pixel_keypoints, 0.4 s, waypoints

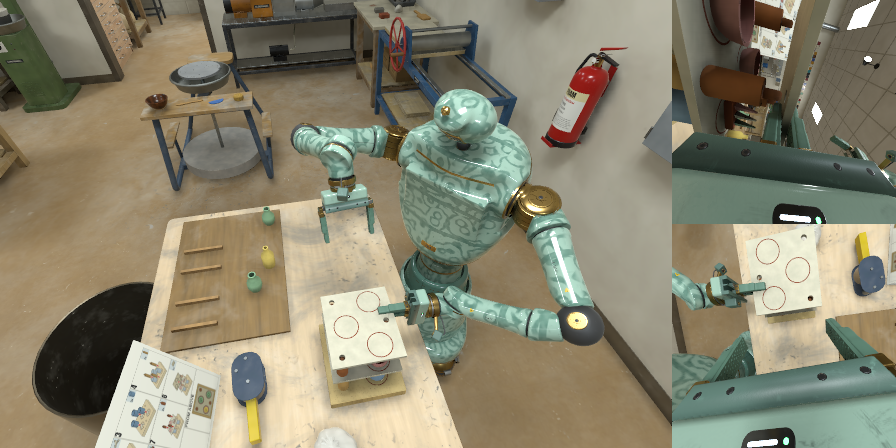R 34 24 921, 13 92 36, -97 20 -15, 110. L 127 243 970, -99 11 -8, -2 -70 -72, 9. Base. Camera 1828, -3 -70 -72

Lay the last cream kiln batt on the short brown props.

R506447500 L585626512544630514544636508 B500500500
